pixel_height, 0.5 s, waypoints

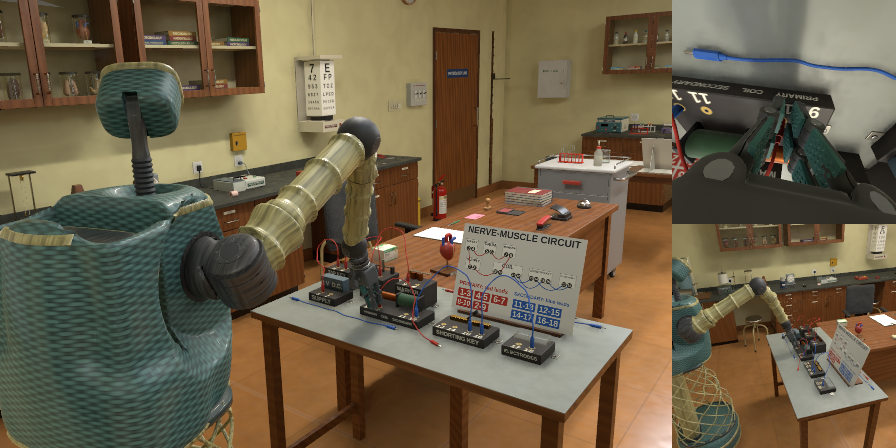R 103 756 1919, 28 94 21, -62 1 78, 11. Base. Camera 817, -1 24 97, 100 4 0

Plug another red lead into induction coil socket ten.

R374300062498501501489 B500500500
